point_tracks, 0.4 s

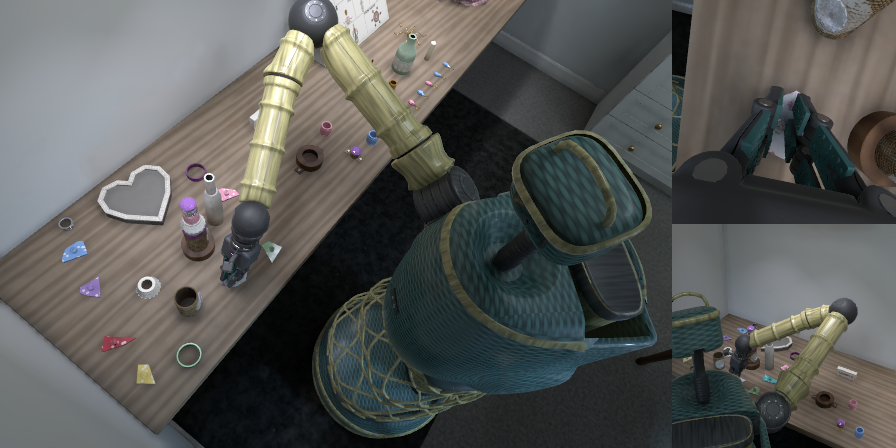R -275 136 1158, -35 63 69, -76 -62 19, 14. Base. Camera 1154, 17 -46 -87
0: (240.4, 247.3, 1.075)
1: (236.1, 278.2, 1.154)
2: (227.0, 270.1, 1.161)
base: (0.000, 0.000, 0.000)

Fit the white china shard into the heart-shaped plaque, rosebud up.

0: (240.2, 245.5, 1.066)
1: (235.0, 276.0, 1.147)
2: (227.5, 269.2, 1.152)
